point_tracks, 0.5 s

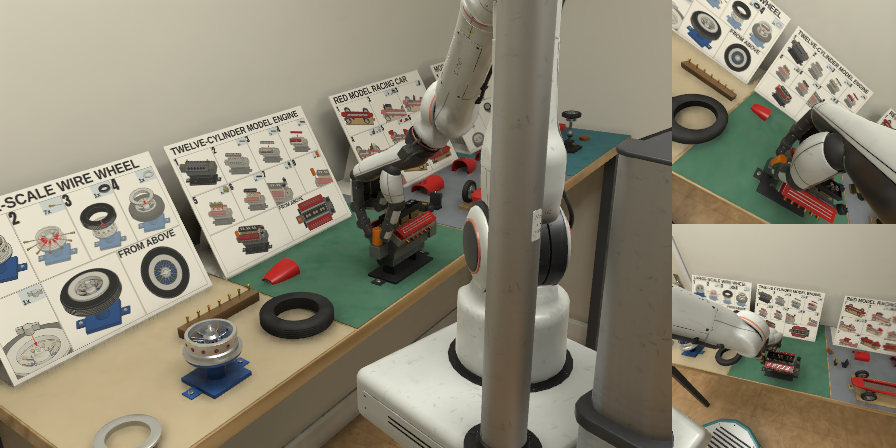R 80 11 1342, 1 92 40, -78 -24 57, 3, tips 22 48 177, 27 82 178, 9 63 98, -14 59 88, -31 58 79. Base. Camera 641, -5 -92 -38
0: (377.0, 170.3, 1.295)
1: (380.8, 230.1, 1.336)
2: (371.1, 227.2, 1.349)
3: (0.022, 0.048, 0.177)
4: (0.027, 0.082, 0.178)
5: (0.009, 0.063, 0.098)
6: (-0.014, 0.059, 0.088)
7: (-0.031, 0.058, 0.079)
base: (0.000, 0.000, 0.000)

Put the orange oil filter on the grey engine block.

0: (377.5, 169.8, 1.296)
1: (382.7, 230.0, 1.335)
2: (370.2, 226.1, 1.352)
3: (0.023, 0.044, 0.176)
4: (0.022, 0.088, 0.178)
5: (0.009, 0.063, 0.097)
6: (-0.014, 0.059, 0.087)
